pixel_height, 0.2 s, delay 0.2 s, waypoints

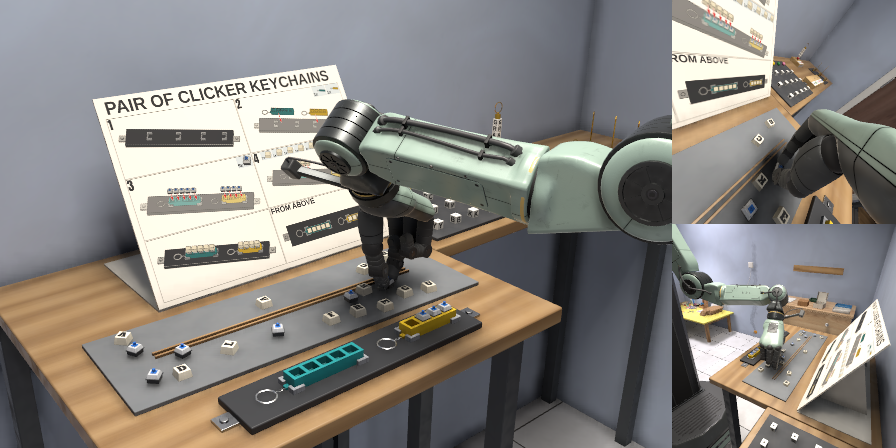R 72 458 937, 0 100 0, 58 0 82, 0, tips 20 43 148, 22 70 149, 8 52 86, -13 48 76. Base. Camera 486, 0 38 93, 100 0 0

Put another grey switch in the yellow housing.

R391270042500482500500t501505498i501495498m500500494r500501495 B500500500
